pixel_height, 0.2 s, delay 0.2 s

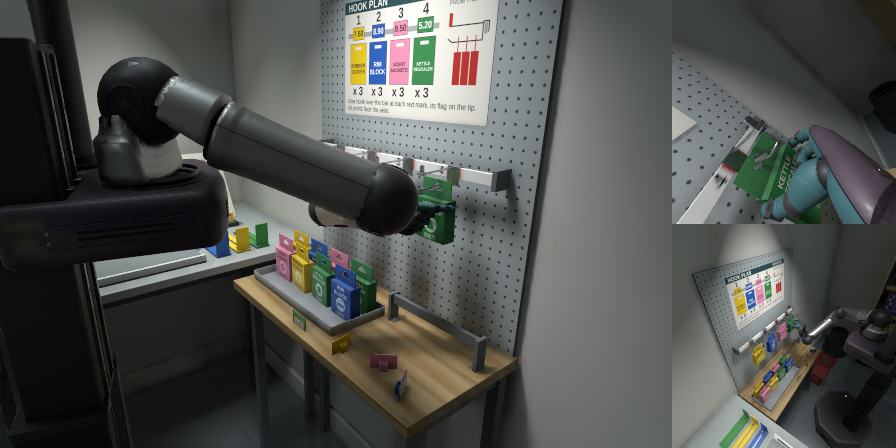R 212 260 935, 85 4 53, 53 0 -85, 55, tips 15 -2 125, 15 94 126, 7 43 67, -10 40 59, -21 41 54. Base. Camera 606, 0 31 95, 100 0 0

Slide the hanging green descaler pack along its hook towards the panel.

R434201349499493502485t500509501i500490501m500501497r500501497l500501498 B500500500
